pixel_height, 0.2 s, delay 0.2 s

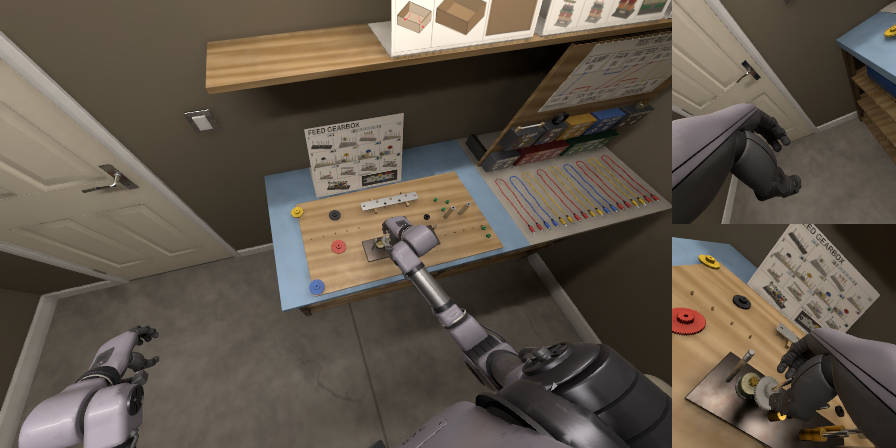R 203 776 358, 2 100 2, -25 -1 97, 29, tips 15 25 124, 23 70 125, 5 68 125, -12 64 122, -32 64 109. L -477 665 -11, 0 100 0, 49 0 -87, 44, tips 15 -18 124, 23 -76 126, 5 -76 125, -13 -76 122, -34 -77 109. Base. Head -29 62. Camera 871, 0 88 47, 100 0 0

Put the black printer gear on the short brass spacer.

R372222124499491501522t500490500i501511500m500511500r499516500l496516500 L151347206500500500501t500501500i500500500m500500500r500500500l500500500 E500499
